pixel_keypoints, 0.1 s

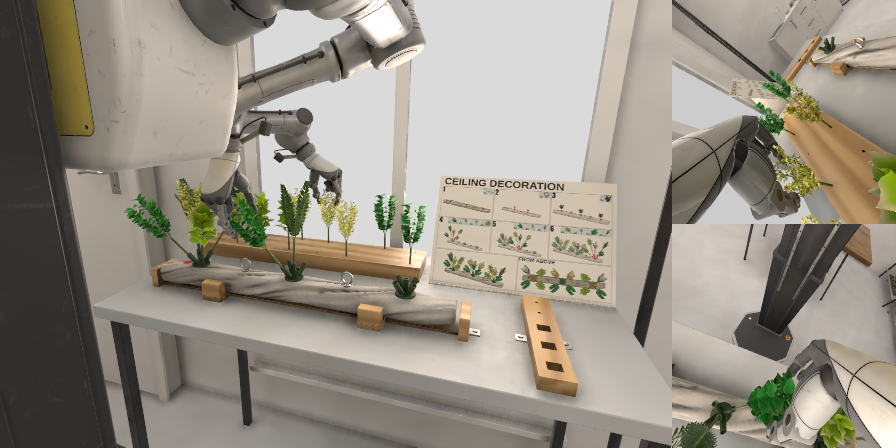R -196 -6 836, 28 74 61, -47 66 -59, 40, tips 12 11 134, 16 87 135, 7 49 68, -11 46 60. L -21 -69 1200, 11 87 49, -90 -12 42, 28, tips 13 -17 134, 17 -75 135, 7 -47 72, -11 -44 64. Base. Camera 397, 0 -96 -27

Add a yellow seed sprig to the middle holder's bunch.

R379427498415480502395513494t499493500i500510500m500499507r500498506 L487409500487464497497466503t500492499i501508498m500500497r500499497 B500500500
